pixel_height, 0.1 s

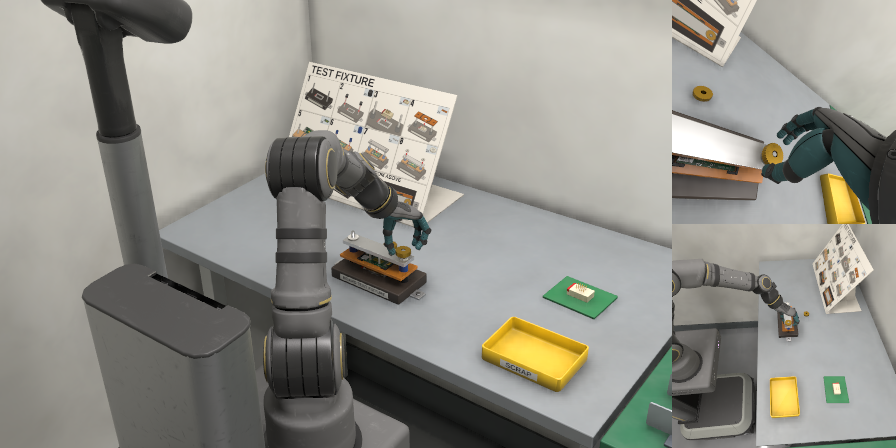R 88 851 1369, 0 100 1, 91 0 41, 40, tips 13 13 105, 20 65 105, 6 65 105. Base. Camera 952, -3 50 86, 100 5 0

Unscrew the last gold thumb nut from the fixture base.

R404249094500500500501t500500500i500500500m500501500 B500500500
